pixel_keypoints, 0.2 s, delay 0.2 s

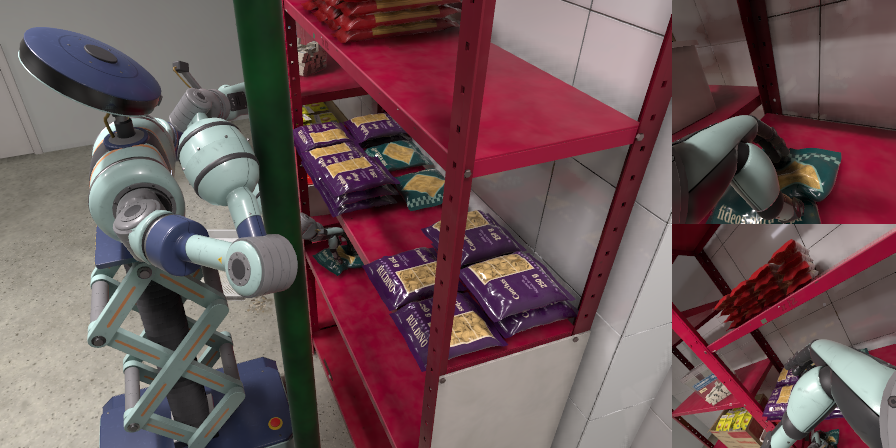R -210 -278 1170, -24 -19 95, 95 -24 19, 96, tips 15 -12 123, 21 106 124, 4 106 125, -13 107 122. L 33 105 1880, 43 82 37, -52 56 -65, 57, tips 15 -11 124, 24 -83 126, 6 -83 125, -10 -40 66. Camera 1792, -3 -81 -59

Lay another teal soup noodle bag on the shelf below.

R407304500376315500429299500 L490482481498538478512514485t500511500i500490500m500490500r500500500
